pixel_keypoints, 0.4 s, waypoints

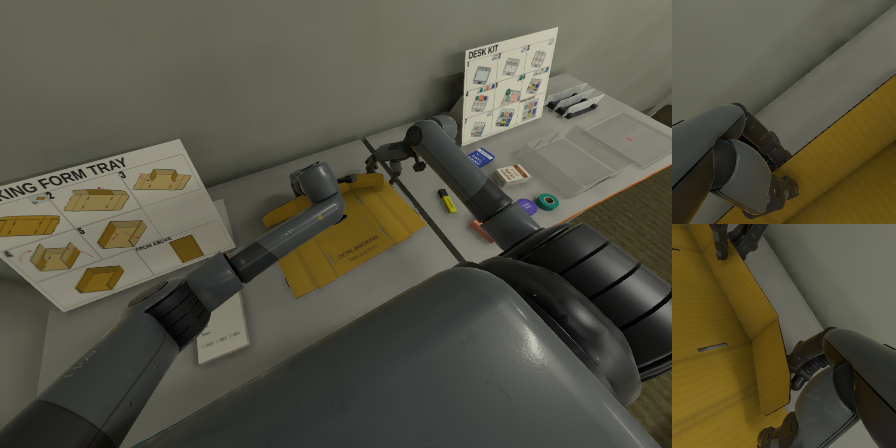R 146 -151 770, 0 53 85, -88 -40 25, 52, tips 17 13 123, 27 81 125, 6 81 124, -16 81 121. L -79 -86 731, -4 48 87, 47 78 -41, 0, tips 17 -39 123, 24 -52 124, 6 -53 123, -13 -53 121. Base. Head -28 58. Camera 618, 0 -53 -85

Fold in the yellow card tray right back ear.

R550396448553446458533438451t500500500i500500500m500500500r500500500 L470417504474460504472454503t506465481i498520490m500508495r500505498 B500500500
